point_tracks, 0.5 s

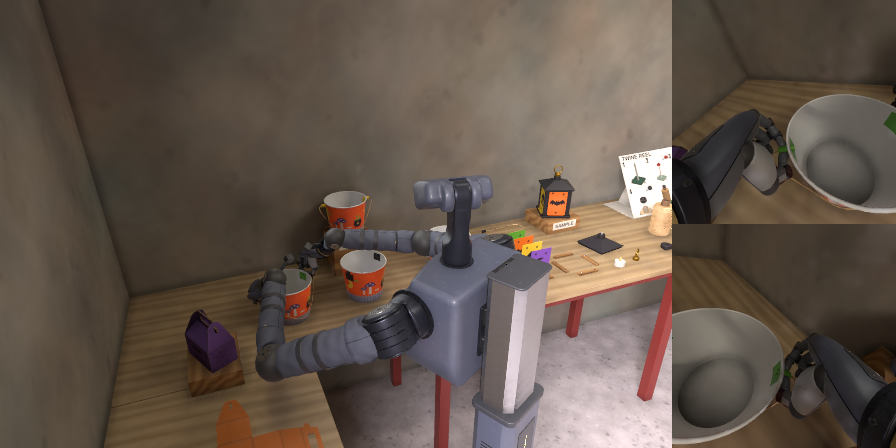R -115 190 1805, -17 92 36, -64 -38 66, 0, tips 15 35 105, 19 56 108, 6 45 63, -10 42 56, -22 42 51. L -234 260 1680, 19 64 75, 86 25 -43, 0, tips 15 -35 106, 19 -56 108, 7 -45 63, -10 -42 56, -22 -42 51. Base. Camera 1063, -7 -90 -43
0: (309.0, 245.1, 1.762)
1: (305.7, 275.3, 1.799)
2: (302.4, 272.9, 1.812)
3: (0.015, 0.035, 0.105)
4: (0.019, 0.056, 0.108)
5: (0.006, 0.045, 0.063)
6: (-0.010, 0.042, 0.056)
7: (-0.022, 0.042, 0.051)
10: (257.1, 278.7, 1.590)
11: (270.0, 298.8, 1.675)
12: (265.3, 296.9, 1.684)
13: (0.015, -0.035, 0.106)
14: (0.019, -0.056, 0.108)
15: (0.007, -0.045, 0.063)
16: (-0.010, -0.042, 0.056)
17: (-0.022, -0.042, 0.051)
base: (0.000, 0.000, 0.000)

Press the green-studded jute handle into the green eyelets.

0: (309.3, 244.5, 1.764)
1: (306.5, 274.8, 1.800)
2: (302.9, 272.5, 1.813)
3: (0.021, 0.052, 0.096)
4: (0.023, 0.039, 0.096)
5: (0.007, 0.045, 0.063)
6: (-0.011, 0.043, 0.056)
7: (-0.021, 0.041, 0.051)
10: (255.7, 278.7, 1.589)
11: (269.2, 299.3, 1.672)
12: (264.7, 297.2, 1.682)
13: (0.021, -0.051, 0.096)
14: (0.023, -0.039, 0.097)
15: (0.007, -0.044, 0.063)
17: (-0.022, -0.042, 0.050)
